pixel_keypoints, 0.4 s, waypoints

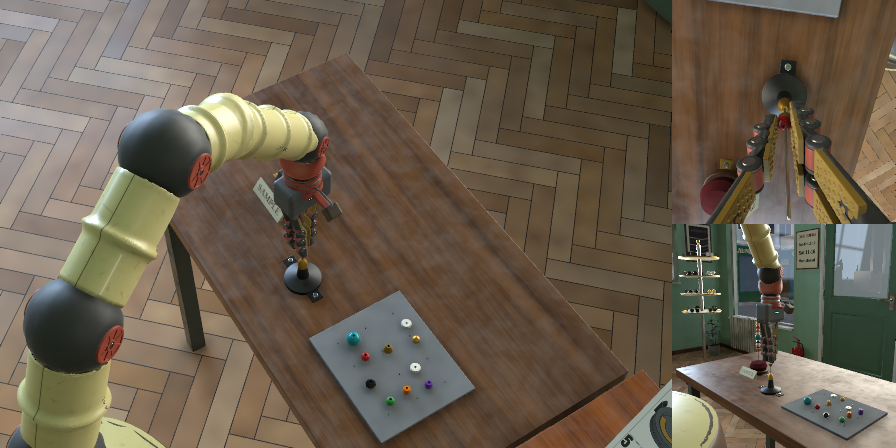R -60 28 1807, -2 60 80, -75 52 -41, 13. Camera 1602, 2 -59 -81

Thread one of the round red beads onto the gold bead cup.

R466461500476511502456533498
